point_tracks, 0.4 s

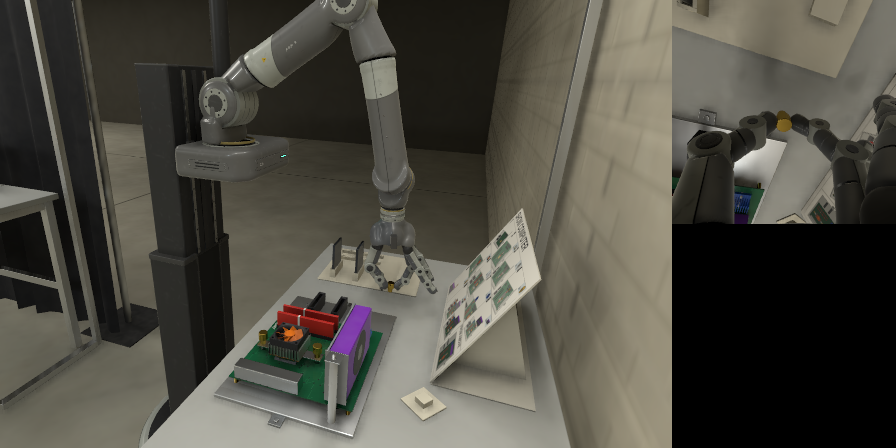R 144 151 1063, 3 94 33, 100 0 -7, 13, tips 0 -20 176, 30 104 172, 0 16 178, -30 102 174. Base. Camera 566, 3 -94 -34
0: (391.1, 238.1, 1.023)
1: (383.9, 280.8, 1.064)
2: (396.5, 280.9, 1.062)
3: (0.000, -0.020, 0.176)
4: (0.030, 0.104, 0.172)
5: (0.000, 0.016, 0.178)
6: (-0.030, 0.102, 0.174)
base: (0.000, 0.000, 0.000)

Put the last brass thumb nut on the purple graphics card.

0: (384.6, 229.2, 0.913)
1: (378.8, 277.2, 0.953)
2: (387.1, 276.2, 0.957)
3: (0.000, -0.013, 0.173)
4: (0.030, 0.098, 0.175)
5: (0.000, 0.007, 0.175)
6: (-0.030, 0.108, 0.170)
